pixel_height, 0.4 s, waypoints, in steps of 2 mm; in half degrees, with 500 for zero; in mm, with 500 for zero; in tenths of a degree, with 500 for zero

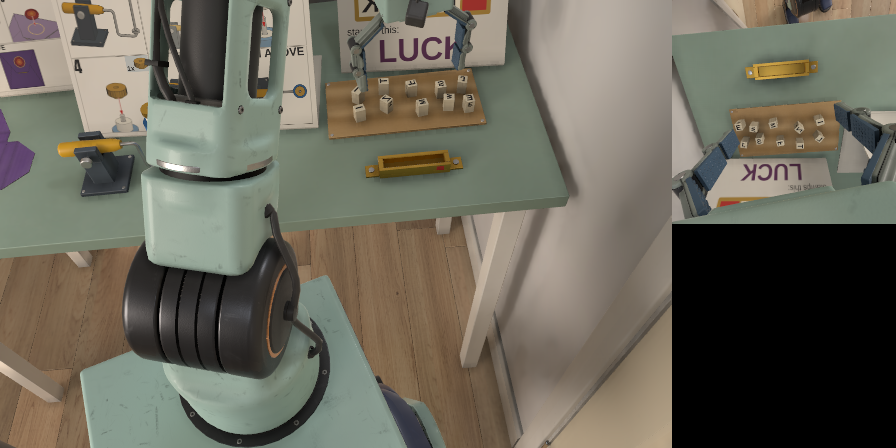R 64 607 686, 0 100 -1, -97 0 -24, 138. Base. Camera 1560, -7 82 57, 100 8 0

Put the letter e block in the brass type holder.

R434077464501438501451 B500499500
